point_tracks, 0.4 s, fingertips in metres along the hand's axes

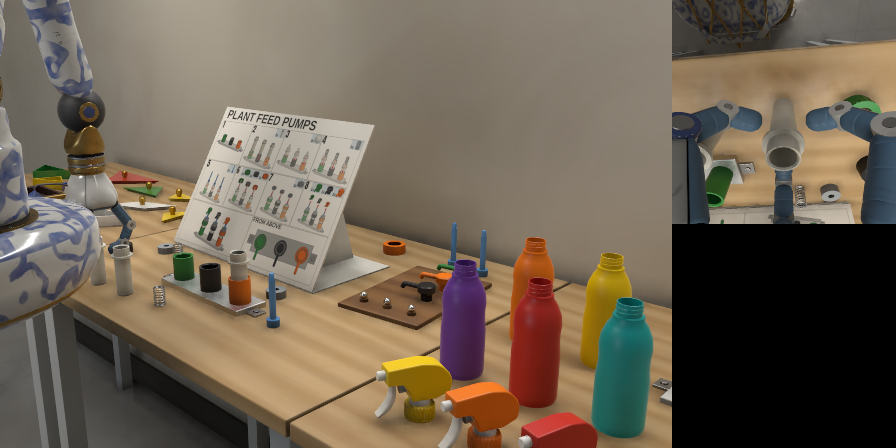R -413 57 1255, 1 96 27, -17 -26 95, 44, tips 0 -30 133, 26 15 133, -26 15 133. Base. Camera 435, -1 -96 -27
0: (88.4, 187.9, 1.223)
1: (92.4, 261.8, 1.224)
2: (97.7, 250.4, 1.285)
3 thumb: (0.000, -0.030, 0.133)
4 index: (0.026, 0.015, 0.133)
5 middle: (-0.026, 0.015, 0.133)
base: (0.000, 0.000, 0.000)

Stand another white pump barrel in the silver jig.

0: (88.4, 188.0, 1.222)
1: (93.2, 260.2, 1.233)
2: (97.0, 252.0, 1.276)
3 thumb: (0.000, -0.023, 0.133)
4 index: (0.016, 0.010, 0.133)
5 middle: (-0.016, 0.010, 0.133)
